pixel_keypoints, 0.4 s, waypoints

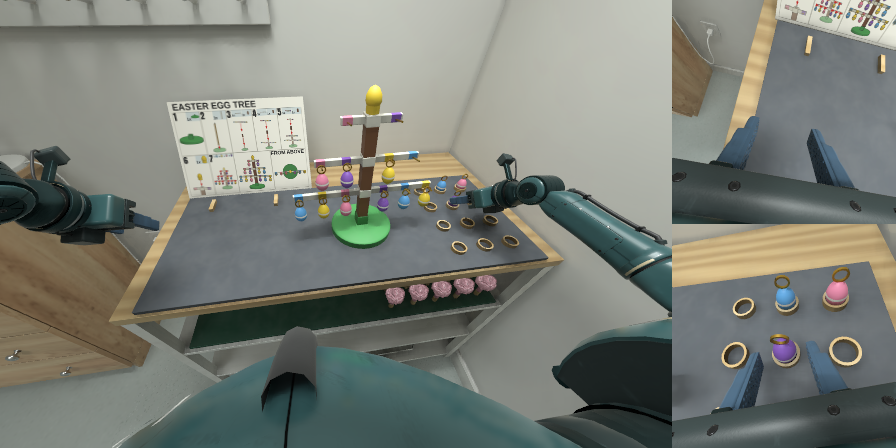R 384 -77 681, -24 -2 97, 95 -22 23, 50. L -399 5 445, -8 20 98, 99 -9 10, 56. Base. Camera 1340, 0 -72 -70

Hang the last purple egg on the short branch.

R652456546608465539627459538 L234479499
